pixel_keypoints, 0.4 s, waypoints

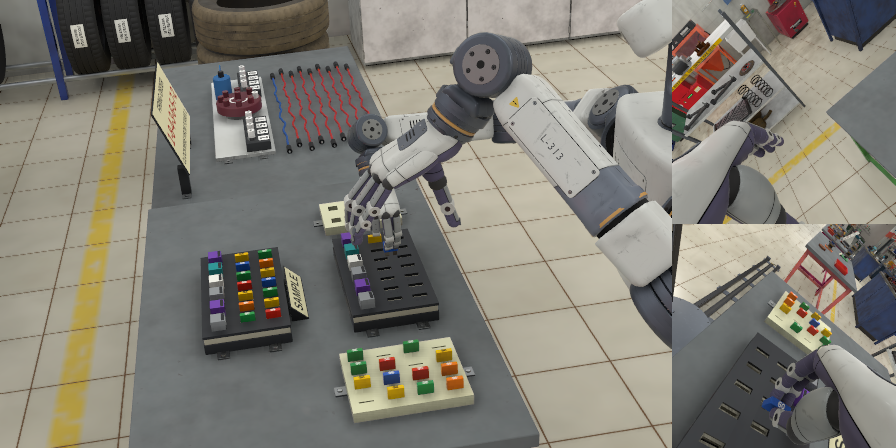R 110 35 1885, 9 88 47, 13 46 -88, 4, tips 15 37 124, 24 56 125, 7 57 125, -10 42 56, -22 42 51. L 84 -2 1129, 8 87 49, 100 -8 -2, 96, tips 15 12 123, 21 -106 124, 4 -106 125, -13 -107 122, -28 -104 102. Base. Camera 1922, -8 -87 -49

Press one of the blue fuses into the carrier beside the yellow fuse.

R536428541539502538541507542t501514495i499493497m499493497r500500500l501500500 L563361500 B500500500
